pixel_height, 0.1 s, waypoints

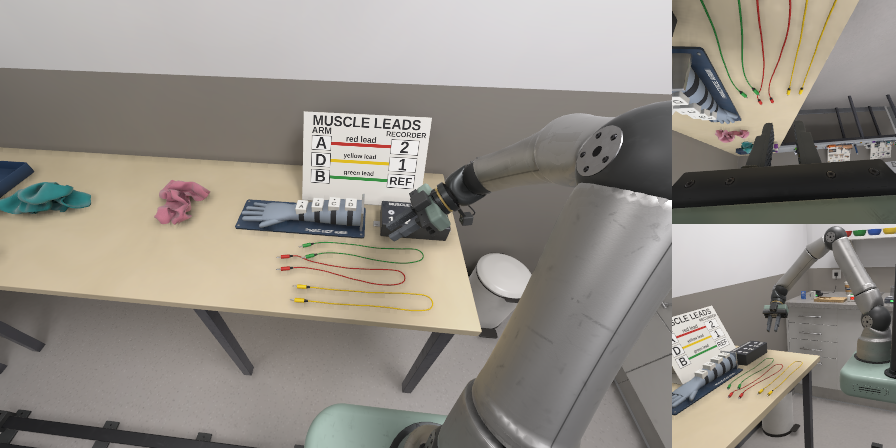R 138 517 460, -73 68 -7, 7 -3 -100, 24. Base. Head 6 47. Camera 717, 0 73 68, 100 0 0

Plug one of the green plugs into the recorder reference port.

R389227198503499500500 B500499500 E498500
